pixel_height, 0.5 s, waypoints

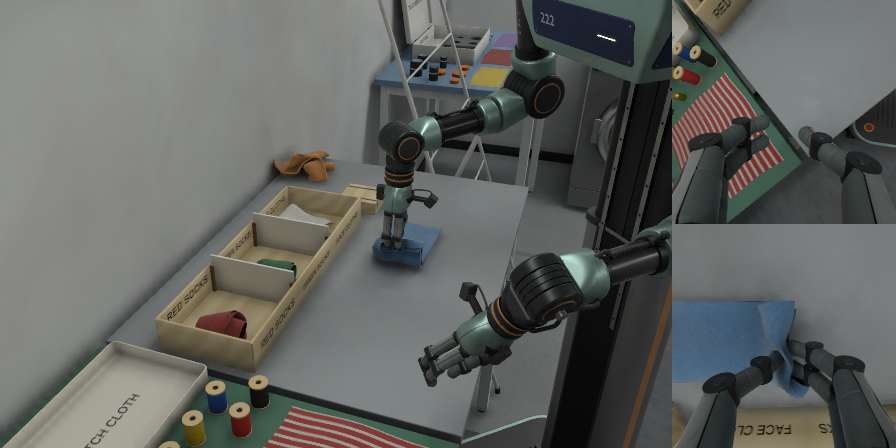R 122 736 1203, 0 100 1, -35 1 -94, 0, tips 0 -8 143, 12 10 145, -12 9 145. L 157 694 755, -46 85 26, 84 33 42, 30, tips 0 24 146, 12 -23 147, -12 -23 147. Base. Camera 800, -1 50 87, 100 1 0

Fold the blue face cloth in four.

R399229083489500504499t500511495i500491497m500492497 L443370107500500500501t500499500i500500500m500500500 B500500500
